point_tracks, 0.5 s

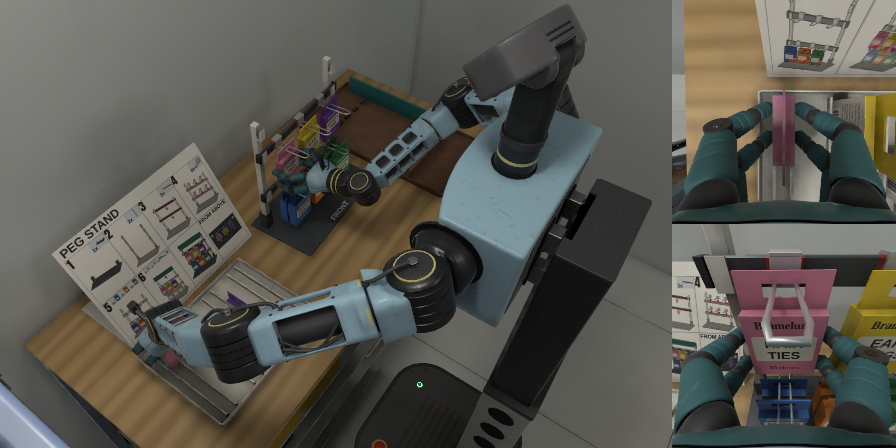R -117 -141 1440, -82 -26 50, 53 -66 53, 69, tips 19 -42 131, 19 43 131, -19 43 131, -19 -42 131. L -397 268 1280, -35 38 86, 58 -63 52, 21, tips 19 18 131, 19 -19 131, -19 -18 131, -19 18 132. Base. Camera 2015, 0 -63 -77
0: (327.4, 177.5, 1.379)
1: (277.8, 177.8, 1.416)
2: (298.4, 156.2, 1.463)
3: (0.019, -0.042, 0.131)
4: (0.019, 0.043, 0.131)
5: (-0.019, 0.043, 0.131)
6: (-0.019, -0.042, 0.131)
10: (161.3, 331.3, 1.177)
11: (163.4, 336.7, 1.290)
12: (149.8, 350.1, 1.269)
13: (0.019, 0.018, 0.131)
14: (0.019, -0.019, 0.131)
15: (-0.019, -0.018, 0.131)
16: (-0.019, 0.018, 0.132)
base: (0.000, 0.000, 0.000)

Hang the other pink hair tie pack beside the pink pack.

0: (327.4, 177.5, 1.379)
1: (277.1, 178.6, 1.414)
2: (299.2, 155.4, 1.465)
3: (0.019, -0.046, 0.131)
4: (0.019, 0.047, 0.131)
5: (-0.019, 0.046, 0.131)
6: (-0.019, -0.046, 0.131)
10: (161.3, 331.3, 1.177)
11: (160.4, 339.7, 1.286)
12: (152.9, 347.0, 1.274)
13: (0.019, 0.011, 0.128)
14: (0.019, -0.007, 0.127)
15: (-0.019, -0.005, 0.127)
16: (-0.019, 0.006, 0.127)
